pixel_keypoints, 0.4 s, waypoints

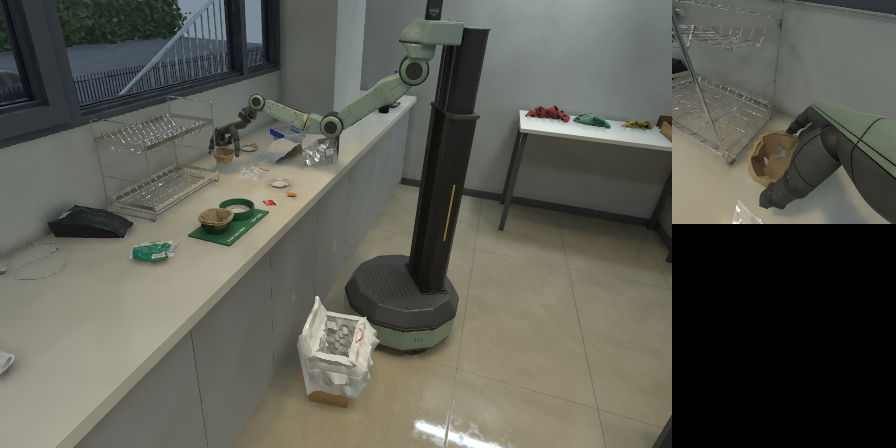R -494 -318 1903, -12 99 4, -98 -12 13, 70, tips 19 -4 149, 19 117 150, 8 53 83, -14 50 73. Base. Camera 1534, 4 -88 -47

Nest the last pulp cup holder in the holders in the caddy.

R414340451420384453403382453t500504501i500496501m500500500r500500500 B500500500
